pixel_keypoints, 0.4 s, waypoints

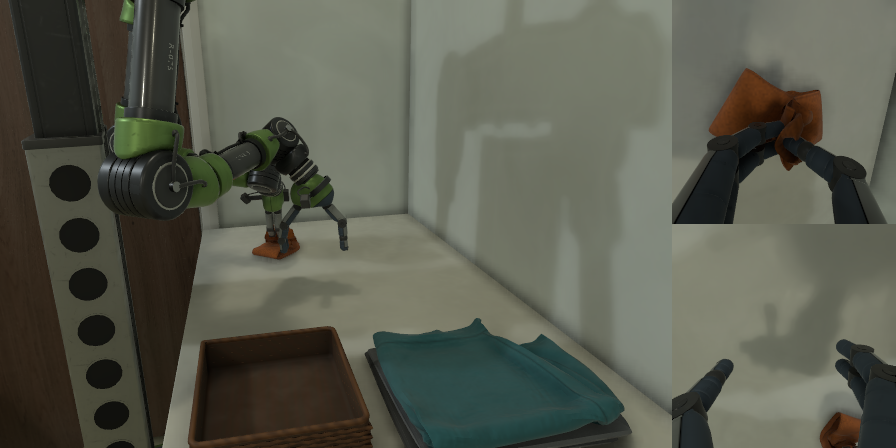R -47 44 1082, 3 96 28, -100 1 5, 112, tips 0 -65 145, 12 64 147, -12 64 147. L -162 19 1389, 3 80 60, 2 -60 80, 0, tips 0 7 141, 12 -8 145, -12 -9 145. Base. Camera 469, -3 -96 -28

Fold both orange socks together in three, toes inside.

R475448500509528500445529500t500500500i500500500m500500500 L435459490440509490439516490t500484492i500514494m500515493 B500500500
